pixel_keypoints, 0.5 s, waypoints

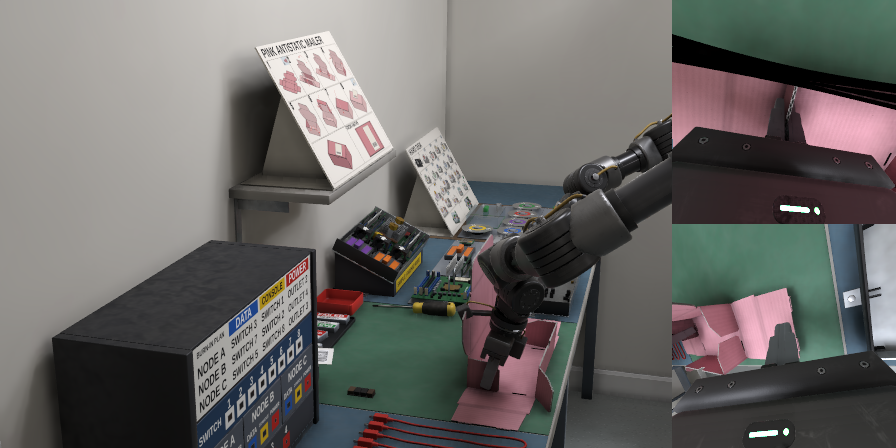R 451 164 2149, -42 91 3, 34 13 93, 0. L 294 305 1848, -22 89 41, 38 -31 87, 2. Base. Camera 814, -1 -96 -27

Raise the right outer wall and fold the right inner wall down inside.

R720565516698636513699637513 L664657497649730498647737501 B500500500
